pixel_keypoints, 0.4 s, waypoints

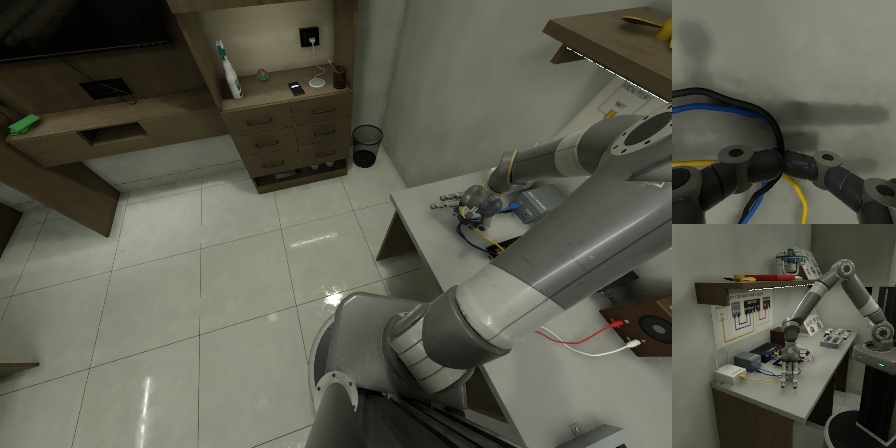R 465 -12 829, -2 49 87, -64 -68 36, 0, tips 0 -13 158, 30 107 171, 0 7 160, -30 108 170. Base. Camera 742, 0 -51 -86

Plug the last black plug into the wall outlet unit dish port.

R647464470629496474625490474t500506496i500497502m500490494r500495503 B500500500
